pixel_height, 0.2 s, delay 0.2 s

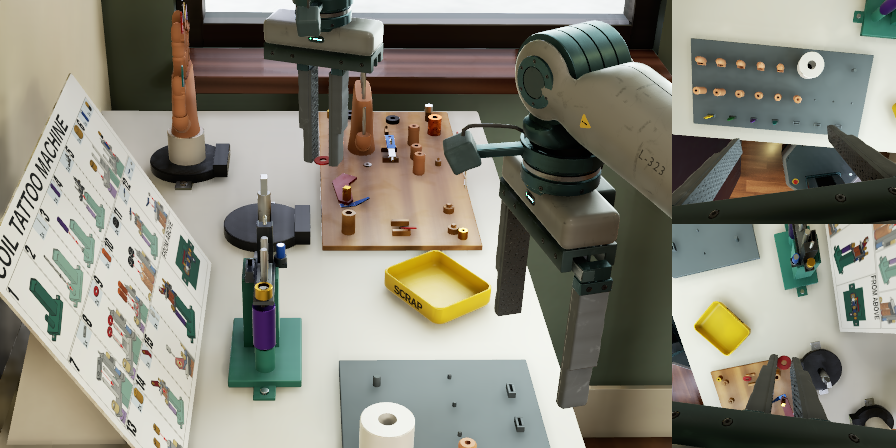R -7 601 1204, 1 100 0, -95 1 32, 20. L 188 590 804, 0 100 0, -26 0 97, 128. Base. Camera 767, 1 50 86, 100 -1 0

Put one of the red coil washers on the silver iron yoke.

R287177186500475501496 L538344178500500500500 B500500500
